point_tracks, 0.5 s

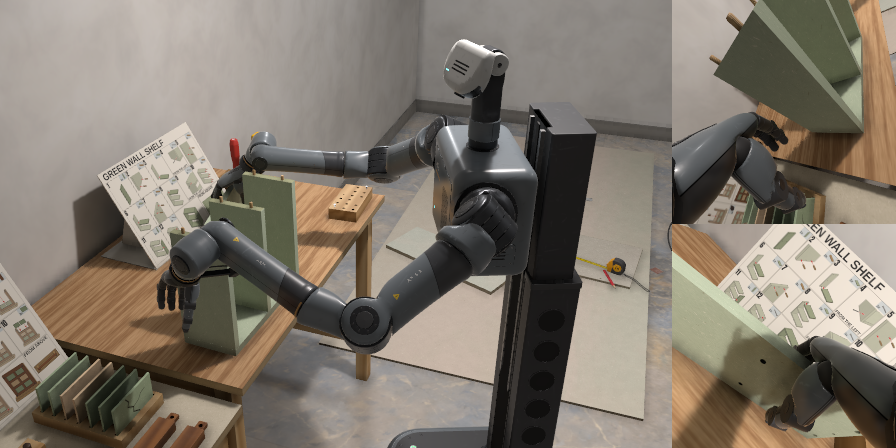R -310 -49 2193, 1 87 49, -99 -6 14, 54, tips 16 12 124, 27 82 125, 6 82 125, -16 82 121. L -327 191 1561, -16 91 38, 39 41 -82, 70, tips 17 -3 124, 27 -90 125, 6 -90 125, -16 -90 121. Base. Camera 1092, -1 -88 -48
0: (227.5, 169.8, 2.135)
1: (243.0, 207.1, 2.188)
2: (219.0, 205.7, 2.198)
3: (0.016, 0.012, 0.124)
4: (0.027, 0.082, 0.125)
5: (0.006, 0.082, 0.125)
6: (-0.016, 0.082, 0.121)
10: (185.6, 262.7, 1.516)
11: (185.3, 324.2, 1.524)
12: (176.1, 302.4, 1.598)
13: (0.017, -0.003, 0.124)
14: (0.027, -0.090, 0.125)
15: (0.006, -0.090, 0.125)
16: (-0.016, -0.090, 0.121)
base: (0.000, 0.000, 0.000)

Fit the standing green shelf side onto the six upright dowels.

0: (227.9, 170.3, 2.135)
1: (241.3, 207.4, 2.190)
2: (221.2, 206.1, 2.198)
3: (0.016, 0.019, 0.124)
4: (0.027, 0.077, 0.125)
5: (0.006, 0.076, 0.125)
6: (-0.016, 0.077, 0.121)
10: (185.7, 262.6, 1.515)
11: (185.5, 324.2, 1.524)
12: (176.2, 302.4, 1.598)
14: (0.028, -0.090, 0.125)
15: (0.006, -0.091, 0.125)
16: (-0.017, -0.090, 0.121)
